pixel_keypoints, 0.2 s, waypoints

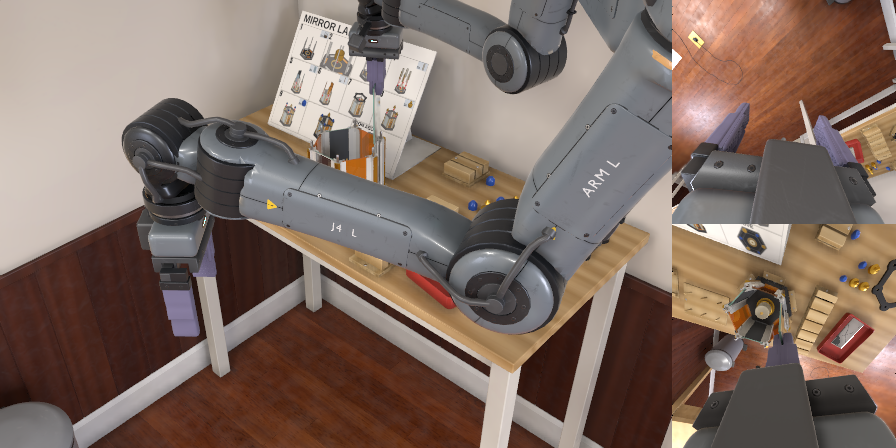R 79 -269 1443, 5 77 64, 97 12 -22, 2. L -167 84 872, 3 81 58, 5 -58 81, 94. Base. Camera 917, -3 -81 -58

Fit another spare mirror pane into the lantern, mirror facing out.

R539219506536303505544305506 B500500500
